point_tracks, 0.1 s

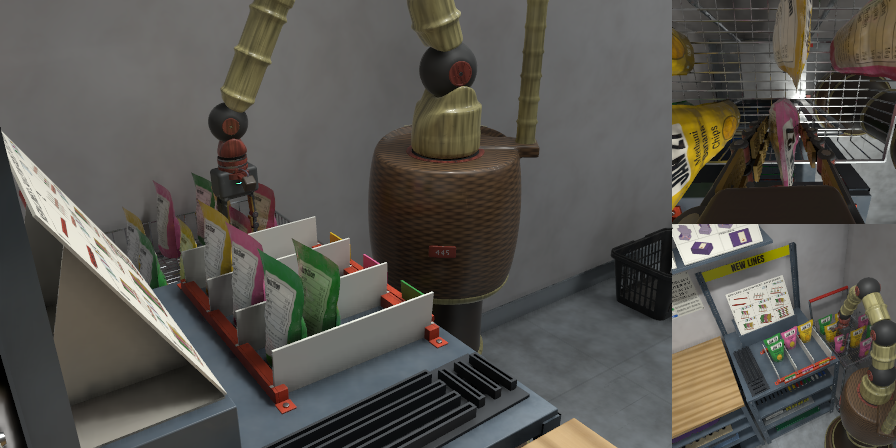R -213 42 1427, 4 92 40, 83 -25 50, 46. Base. Camera 600, -3 -92 -40
0: (235.0, 191.8, 1.379)
1: (227.2, 245.5, 1.411)
2: (253.6, 237.7, 1.443)
base: (0.000, 0.000, 0.000)

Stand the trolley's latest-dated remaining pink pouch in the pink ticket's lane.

0: (235.8, 194.9, 1.382)
1: (231.7, 247.1, 1.419)
2: (250.5, 241.5, 1.442)
